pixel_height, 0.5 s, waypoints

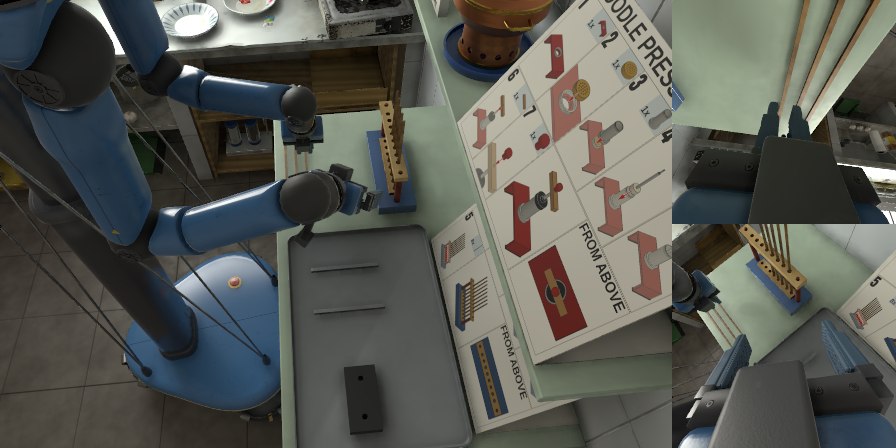R 15 741 580, 32 70 63, 89 -1 -45, 94. L -98 929 859, -3 94 34, -100 0 -9, 17. Base. Camera 978, -2 83 56, 100 2 0

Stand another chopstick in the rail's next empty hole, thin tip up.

R351187237 L305164017500500500500 B500500500
